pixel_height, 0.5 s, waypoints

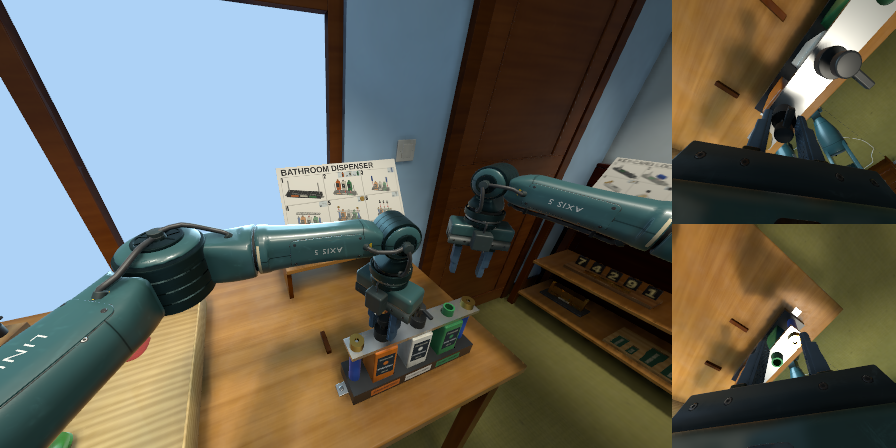R 301 329 415, 1 100 1, 95 -1 -32, 44. L 92 381 300, 0 100 0, 70 0 -71, 32. Base. Camera 545, 0 46 89, 100 0 0

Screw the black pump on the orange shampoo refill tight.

R465268216 L382326163500522500540
